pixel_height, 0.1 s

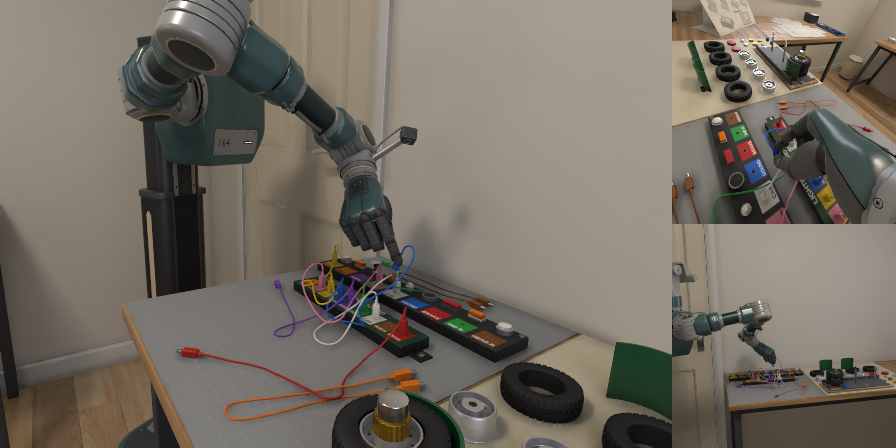R 98 193 651, 42 90 -11, -25 0 -97, 0, tips 15 39 124, 22 57 127, 6 45 63, -10 43 56, -22 41 51. Base. Camera 293, 1 21 98, 100 -3 0

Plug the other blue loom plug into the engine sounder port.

R412263090496494484500t503520492i498478490m500500500r500500500l501499501 B500500500
